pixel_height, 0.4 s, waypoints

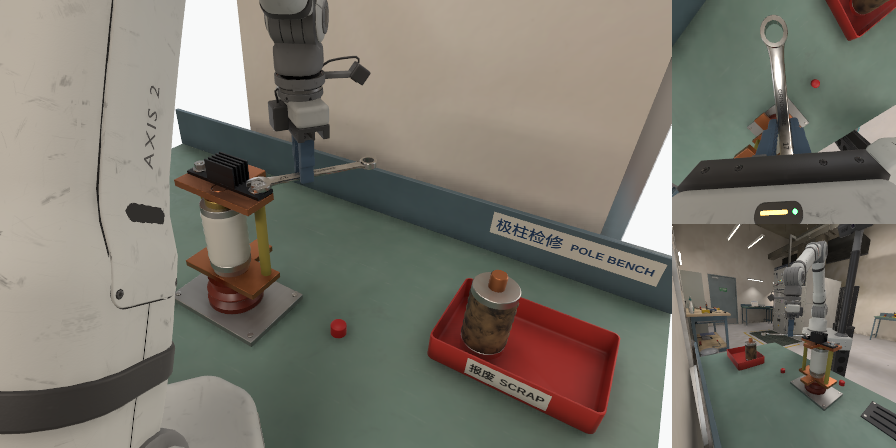R -49 333 637, 0 100 0, 36 0 -93, 18. Base. Camera 594, 0 56 83, 100 0 0

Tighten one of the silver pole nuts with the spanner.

R304181263499554500482 B500500500
